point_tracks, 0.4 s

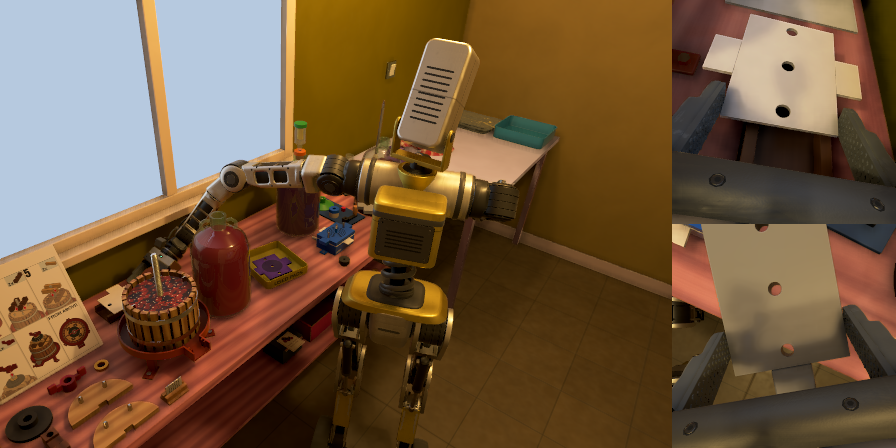R 204 -73 1812, -50 74 46, 2 -52 85, 89. L -599 192 1452, -57 74 -36, -78 -36 51, 89. Base. Camera 999, 7 -85 -52
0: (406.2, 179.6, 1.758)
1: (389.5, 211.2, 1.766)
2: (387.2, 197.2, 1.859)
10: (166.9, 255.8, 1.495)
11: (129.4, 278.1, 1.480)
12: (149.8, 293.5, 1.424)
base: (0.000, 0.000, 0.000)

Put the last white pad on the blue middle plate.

0: (406.3, 179.6, 1.757)
1: (389.4, 210.5, 1.770)
2: (387.3, 197.8, 1.855)
10: (191.1, 241.0, 1.540)
11: (155.7, 262.4, 1.527)
12: (173.9, 276.1, 1.473)
